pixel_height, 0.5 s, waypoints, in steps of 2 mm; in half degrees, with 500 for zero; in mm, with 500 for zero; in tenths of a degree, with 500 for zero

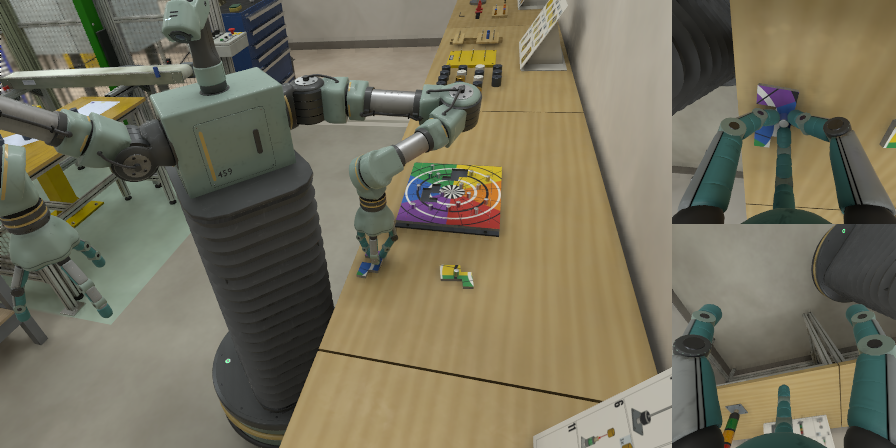R -496 497 539, 0 100 0, 89 0 46, 142, tips 0 -82 147, 71 41 147, -71 41 147. L 19 731 842, 0 100 0, 94 0 35, 13, tips 0 14 147, 12 -7 147, -13 -7 147. Base. Camera 1578, -7 60 80, 99 11 0

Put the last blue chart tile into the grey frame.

R075292540500500500500 L376254423500500500487t500488495i485509492m515508492
